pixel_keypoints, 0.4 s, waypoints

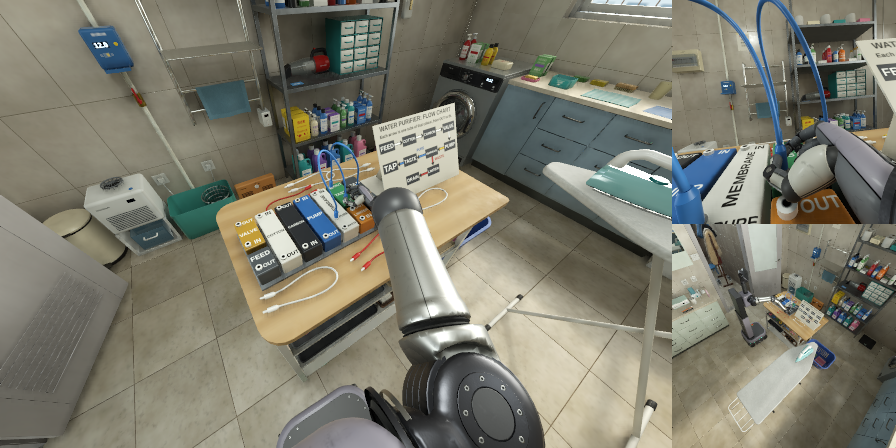R 28 -90 794, -89 22 40, -5 -92 40, 0, tips 22 32 89, 15 50 92, 6 38 52, -8 37 47. Base. Head -28 48. Camera 1375, 0 -67 -74

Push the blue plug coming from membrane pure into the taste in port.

R539445498507465495507454500t500497500i499502500m500500500r500500500 B500500500 E500500
